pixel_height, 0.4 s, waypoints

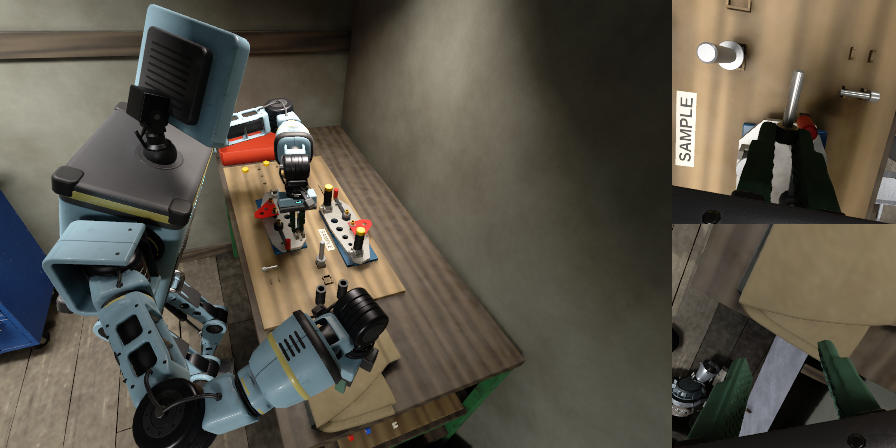R 83 699 325, 0 100 0, 45 0 89, 52. L -57 748 805, 4 99 -14, -96 0 -28, 14. Base. Camera 903, 6 67 74, 100 -9 0

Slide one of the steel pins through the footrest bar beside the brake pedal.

R346372204 L310212170501577500486 B500500500
